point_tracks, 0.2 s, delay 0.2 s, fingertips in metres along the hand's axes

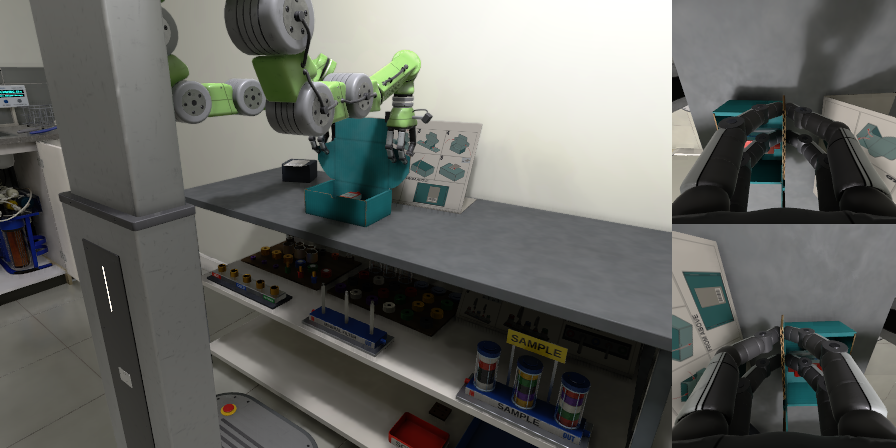R 191 -192 1248, 1 94 34, -59 28 -75, 0, tips 19 -7 145, 18 5 146, -18 6 146, -18 -7 146. L -40 -248 1408, 1 94 34, 59 -28 75, 0, tips 18 6 146, 18 -7 146, -18 -6 146, -18 6 145. Base. Camera 421, 0 -94 -34
0: (401.2, 116.4, 1.207)
1: (401.1, 157.4, 1.256)
2: (397.8, 158.5, 1.241)
3 thumb: (0.019, -0.007, 0.145)
4 index: (0.018, 0.005, 0.146)
5 middle: (-0.018, 0.006, 0.146)
6 ring: (-0.018, -0.007, 0.146)
10: (322.3, 111.6, 1.367)
11: (324.8, 148.2, 1.415)
12: (321.1, 149.1, 1.400)
13 thumb: (0.018, 0.006, 0.146)
14 index: (0.018, -0.007, 0.146)
15 middle: (-0.018, -0.006, 0.146)
16 ring: (-0.018, 0.006, 0.145)
base: (0.000, 0.000, 0.000)

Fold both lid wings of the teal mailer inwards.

0: (399.4, 117.0, 1.202)
1: (399.8, 158.3, 1.249)
2: (395.3, 159.2, 1.237)
3 thumb: (0.019, 0.016, 0.131)
4 index: (0.018, -0.031, 0.119)
5 middle: (-0.018, -0.030, 0.120)
6 ring: (-0.018, 0.028, 0.121)
10: (321.1, 112.3, 1.360)
11: (323.0, 149.0, 1.410)
12: (320.3, 150.0, 1.392)
13 thumb: (0.018, -0.020, 0.129)
14 index: (0.018, 0.029, 0.121)
15 middle: (-0.018, 0.029, 0.121)
16 ring: (-0.018, -0.028, 0.121)
